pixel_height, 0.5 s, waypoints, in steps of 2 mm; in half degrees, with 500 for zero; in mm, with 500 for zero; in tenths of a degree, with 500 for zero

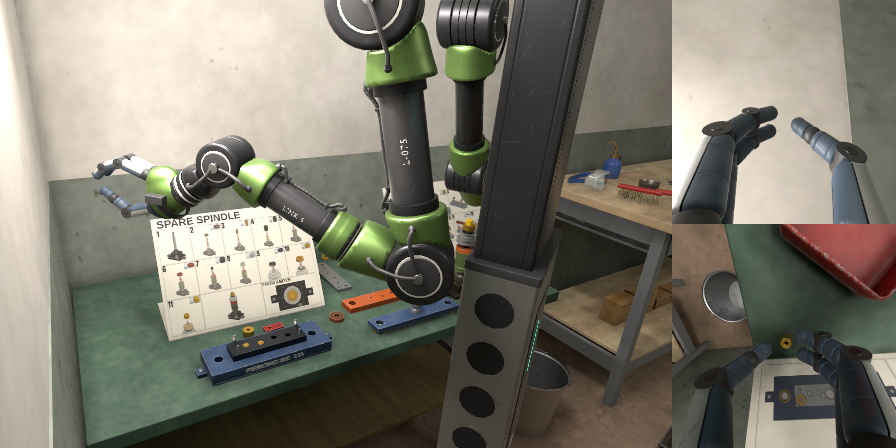R 586 677 1466, 0 100 0, -87 0 -49, 26, tips 0 -22 145, 12 21 147, -12 21 147. L -385 252 790, -97 -5 24, -4 100 1, 15, tips 0 16 145, 12 -15 146, -12 -16 146. Base. Camera 1489, 2 37 93, 100 -4 0

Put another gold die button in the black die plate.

R498259400500500500496t500504500i500498500m500497500 L106182618500500500501t500500500i500500500m500500500 B500500500
